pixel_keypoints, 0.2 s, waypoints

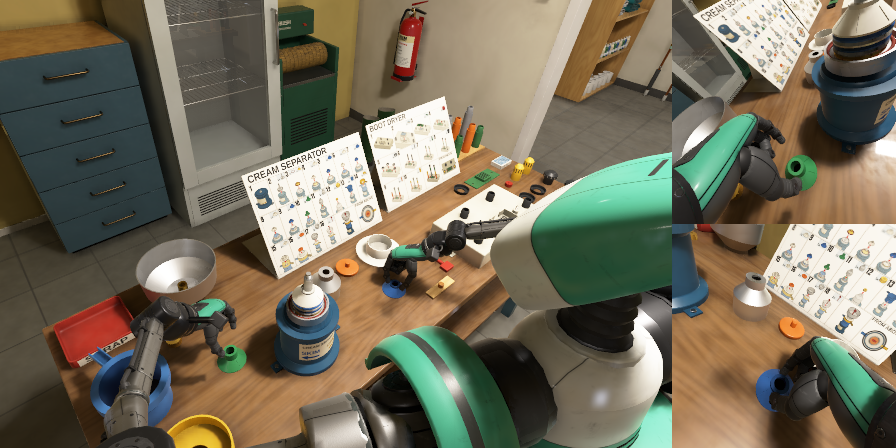R 161 160 1120, -21 87 45, -83 -40 39, 16, tips 16 24 124, 15 66 125, 7 44 72, -10 40 64, -21 40 57. L -237 247 886, 20 78 60, -15 63 -76, 37, tips 15 -11 125, 15 -82 125, 6 -43 74, -10 -40 66, -21 -39 59. Camera 1586, 6 -77 -64

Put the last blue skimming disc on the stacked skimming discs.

R570532502561590504555584499t500505499i501493499m500500497r500500497l500500499 L369612501387682503394653498t500499500i500500500m500500500r500500500l499500500
